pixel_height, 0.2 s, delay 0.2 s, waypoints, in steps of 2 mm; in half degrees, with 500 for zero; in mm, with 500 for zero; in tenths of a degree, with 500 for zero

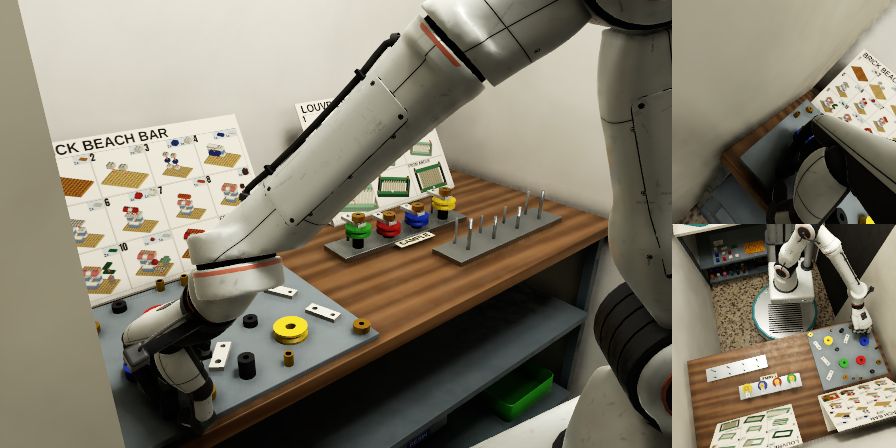R -216 500 518, 1 100 -1, -78 1 62, 23, tips 24 35 154, 24 98 157, 9 62 105, -14 57 94, -31 56 85. Base. Camera 1330, 0 41 91, 100 1 0

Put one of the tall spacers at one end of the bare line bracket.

R172410418500501500499t499500501i500500500m500500500r499500500l500500500 B500500500
